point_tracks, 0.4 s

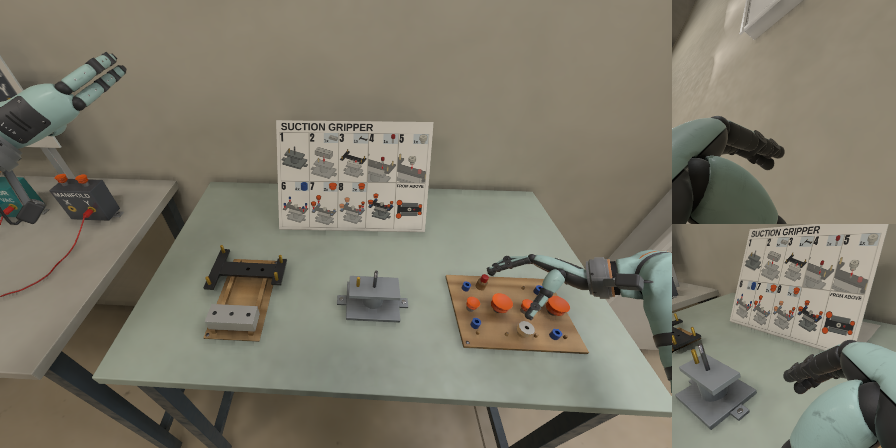R 315 120 559, -73 63 28, -29 -65 71, 81, tips 13 -10 103, 18 89 104, 3 90 105. L -314 -174 397, -1 -67 74, -87 37 33, 81, tips 13 10 103, 18 -89 104, 3 -90 105. Base. Camera 627, 0 -73 -68
0: (572.3, 249.6, 0.526)
1: (530.0, 313.4, 0.524)
2: (491.7, 268.6, 0.595)
3: (0.013, -0.010, 0.103)
4: (0.018, 0.089, 0.104)
5: (0.003, 0.090, 0.105)
10: (19.3, 128.8, 0.308)
11: (66.4, 106.9, 0.414)
12: (114.5, 66.3, 0.381)
13: (0.013, 0.010, 0.103)
14: (0.018, -0.089, 0.104)
15: (0.003, -0.090, 0.105)
base: (0.000, 0.000, 0.000)

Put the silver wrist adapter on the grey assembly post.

0: (572.5, 249.7, 0.526)
1: (530.1, 313.5, 0.524)
2: (491.8, 268.7, 0.595)
10: (47.0, 150.8, 0.366)
11: (138.3, 182.0, 0.492)
12: (140.8, 116.6, 0.461)
15: (0.003, -0.089, 0.105)
